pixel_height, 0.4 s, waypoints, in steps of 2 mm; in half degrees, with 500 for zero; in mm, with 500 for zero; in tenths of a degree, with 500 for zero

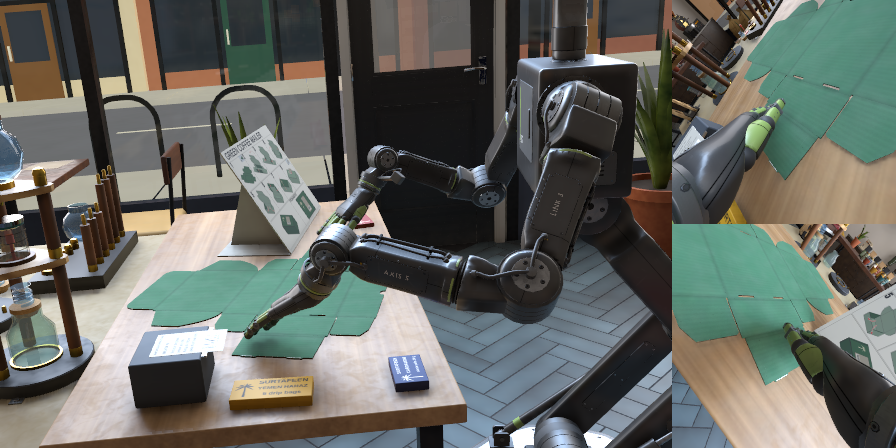R 14 540 1578, 5 100 2, -90 5 -42, 29, tips 56 104 74, 27 142 99, 5 153 102, -17 142 101, -40 123 85. L -95 542 1046, 5 100 -2, 82 -5 -57, 28, tips 56 -104 74, 27 -141 100, 4 -153 102, -17 -145 97, -40 -123 85. Base. Camera 1329, -2 29 96, 100 7 0

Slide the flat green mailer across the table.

R357251383500500500501t500500500i500502497m500500500r499502497l500501499 L305357383500500501501t500500500i501497497m500500500r500500500l500501500 B500500500
